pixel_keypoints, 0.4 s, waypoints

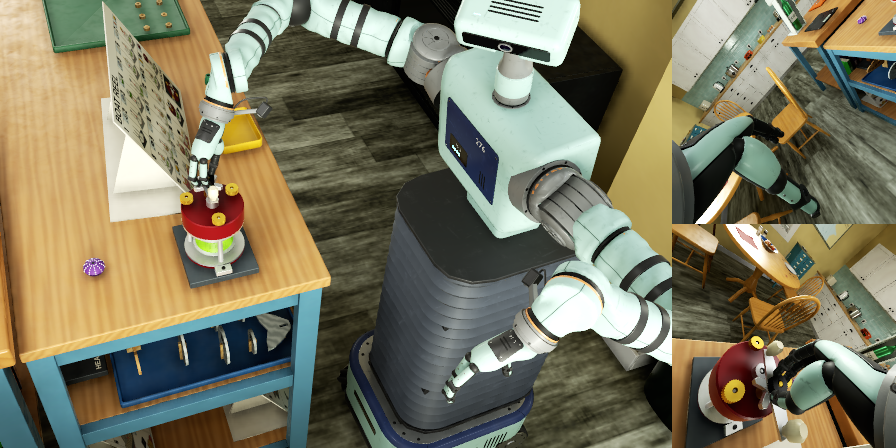R -240 -89 1436, -7 68 73, -47 63 -62, 15, tips 8 27 103, 21 53 104, 5 56 105. L 206 228 1099, -8 68 73, 92 -24 32, 81, tips 13 10 103, 18 -89 104, 3 -90 105. Base. Camera 1188, 8 -68 -73

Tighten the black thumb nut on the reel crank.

R370357499378429492368430506t509519493i497491498m500489496 L659664500
